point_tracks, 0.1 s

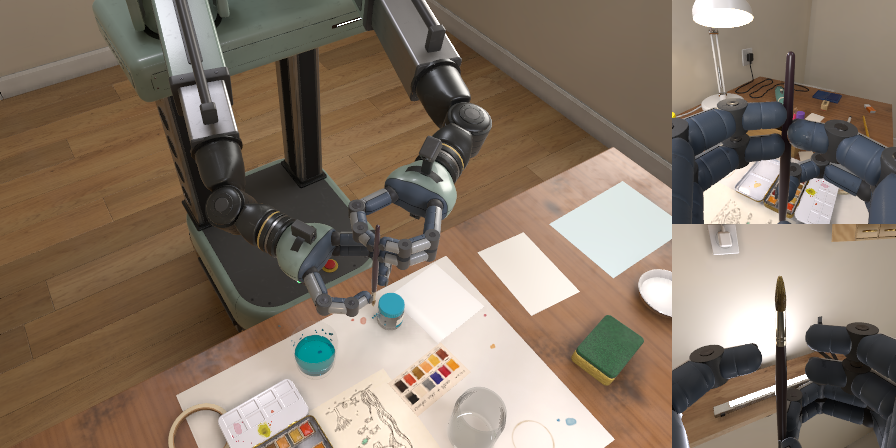R 56 83 709, 83 42 -36, 55 -63 54, 26, tips 0 -22 129, 12 21 131, -12 21 130. L 47 33 644, -53 66 -53, -85 -40 36, 1, tips 0 11 129, 12 -7 130, -12 -7 131. Camera 798, 0 -65 -76
0: (302.3, 247.2, 0.753)
1: (369.7, 300.9, 0.697)
2: (388.1, 275.8, 0.722)
3: (0.000, -0.022, 0.129)
4: (0.012, 0.021, 0.131)
5: (-0.012, 0.021, 0.130)
10: (422.7, 186.2, 0.708)
11: (367.9, 247.6, 0.648)
12: (383.5, 255.1, 0.641)
13: (0.000, 0.011, 0.129)
14: (0.012, -0.007, 0.130)
15: (-0.012, -0.007, 0.131)

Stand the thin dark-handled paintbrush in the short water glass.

0: (301.9, 247.0, 0.753)
1: (369.2, 300.7, 0.697)
2: (387.7, 275.6, 0.722)
4: (0.012, 0.022, 0.131)
10: (422.7, 186.2, 0.708)
11: (368.2, 247.7, 0.648)
12: (383.3, 255.0, 0.641)
13: (0.000, 0.009, 0.128)
14: (0.012, -0.006, 0.130)
15: (-0.012, -0.005, 0.130)
